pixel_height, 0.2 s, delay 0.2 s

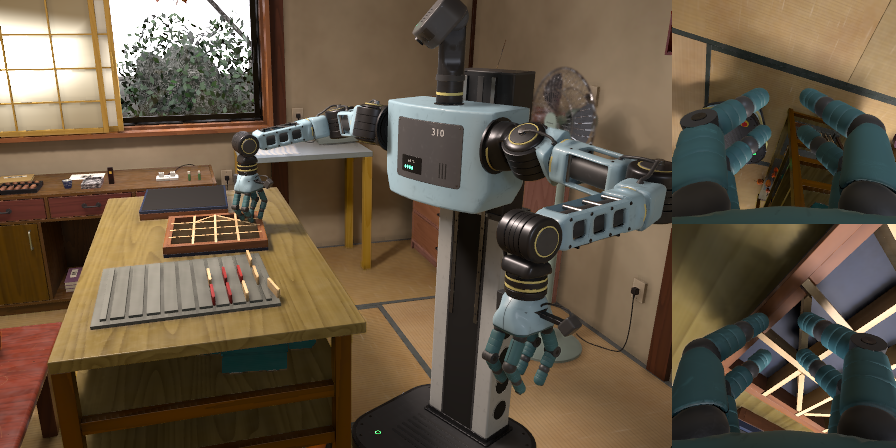R -260 540 1723, 2 100 4, -55 4 -83, 23, tips 18 -20 131, 19 19 131, -19 19 131, -19 -20 131. L 276 499 783, 3 100 -4, -86 0 -51, 24, tips 19 20 131, 19 -20 131, -19 -20 130, -19 21 131. Base. Camera 587, 0 31 95, 100 0 0

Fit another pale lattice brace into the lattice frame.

R250213055501500499503t500500500i500503502m500503501r500499500 L518373089500500500501t500500500i500499500m500500500r500500500 B500500500
